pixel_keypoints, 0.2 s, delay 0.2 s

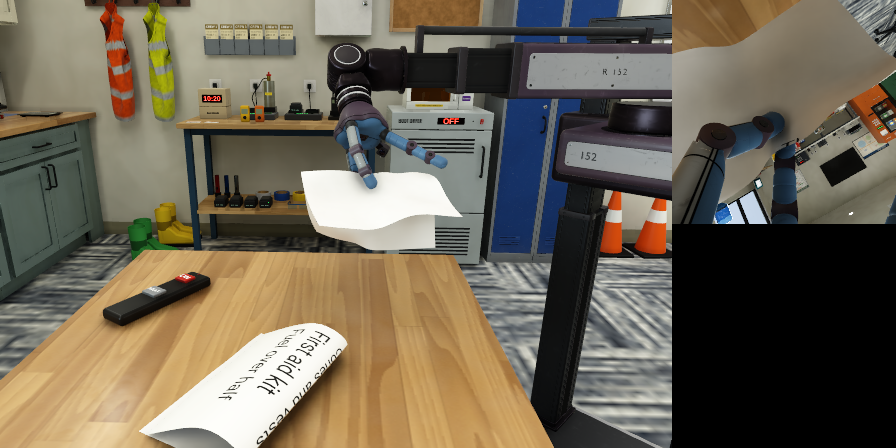R 59 -65 776, 16 86 -48, 47 -49 -73, 72, tips 0 -9 147, 99 57 126, -8 6 148. Camera 1260, 1 -95 -31

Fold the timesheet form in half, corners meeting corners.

R510357485518471500553428514t500501500i500500500m502499499
